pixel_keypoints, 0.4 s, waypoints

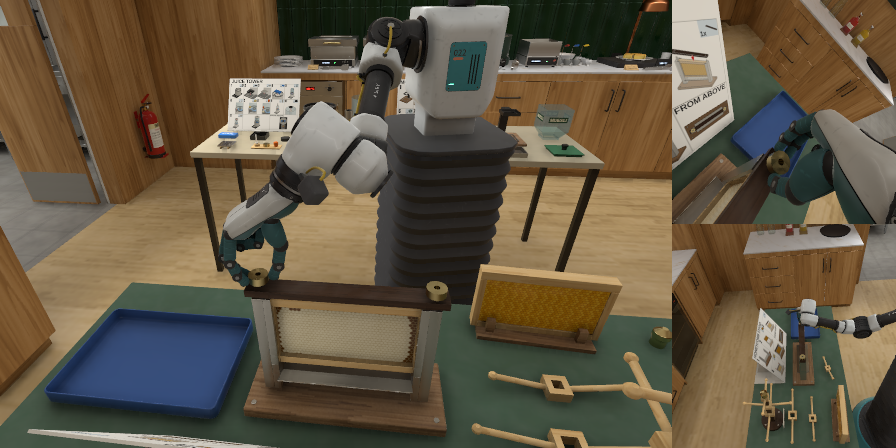R -115 73 567, 2 87 50, -99 7 -7, 26, tips 15 26 125, 24 68 125, 6 68 125, -10 40 66, -22 39 60. Base. Camera 599, -2 -86 -50

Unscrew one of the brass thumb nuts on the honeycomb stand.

R412465498433571499413573500t500509498i500494499m500495499r500500499l501500499 B500500500
